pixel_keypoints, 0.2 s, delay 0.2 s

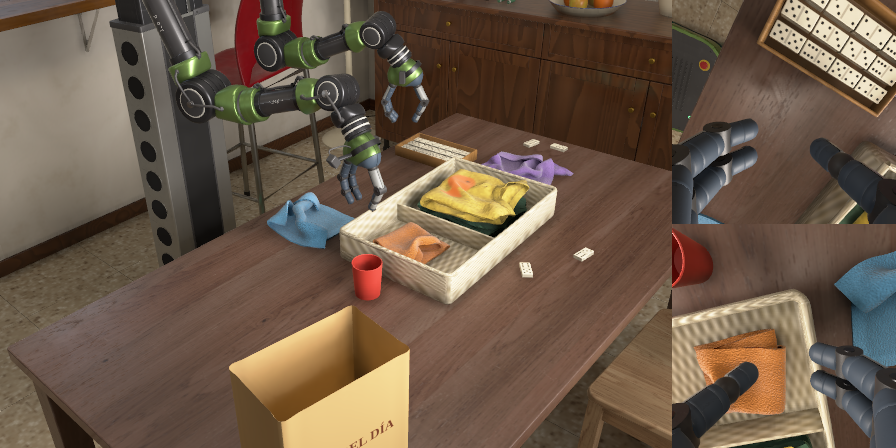R 58 -52 1511, 4 86 51, -66 -36 66, 38, tips 0 -28 146, 12 27 147, -12 27 147. L 181 -286 1865, 4 86 51, 96 11 -26, 39, tips 0 28 146, 12 -28 146, -12 -27 147. Base. Camera 864, -4 -86 -51

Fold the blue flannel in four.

R531376520542458518522443520t500500500i500500500m500500500 L568272500576339500557336499t500501500i500500500m500500500 B506471500
